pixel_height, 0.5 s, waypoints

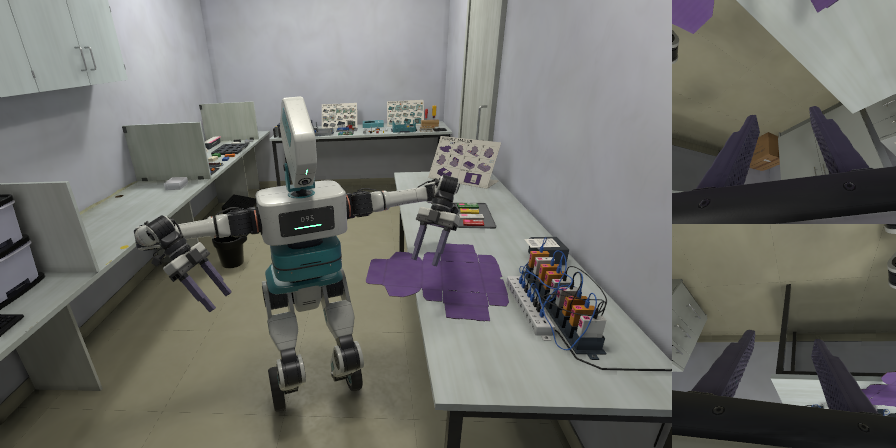R -379 648 966, 54 82 -19, 33 0 94, 70. L 257 648 1141, -36 82 -44, 78 0 -63, 62. Base. Camera 860, -2 40 91, 100 6 0

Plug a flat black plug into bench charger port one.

R218298212500500500500 L424258212500500500500 B427502470
